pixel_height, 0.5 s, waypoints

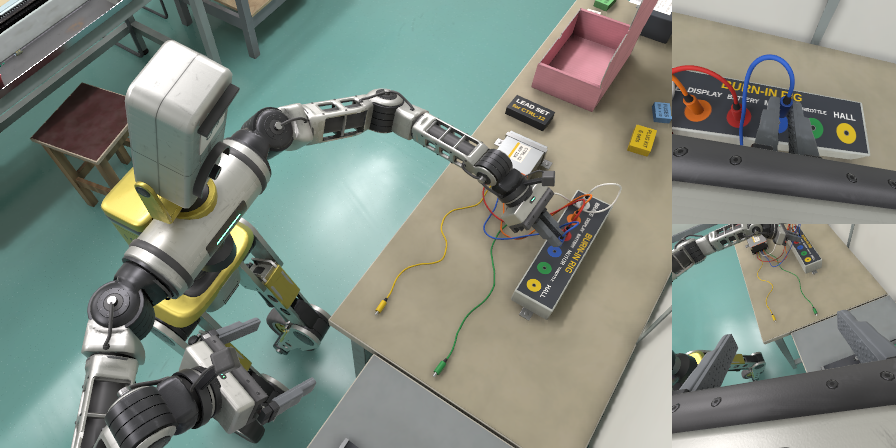R -133 750 267, 61 57 55, 68 -1 -74, 110. L 397 1067 624, 66 55 -51, -62 1 -78, 11. Base. Camera 1163, -6 84 54, 100 7 0

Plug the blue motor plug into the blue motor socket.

L553242075499500501489 B500500500
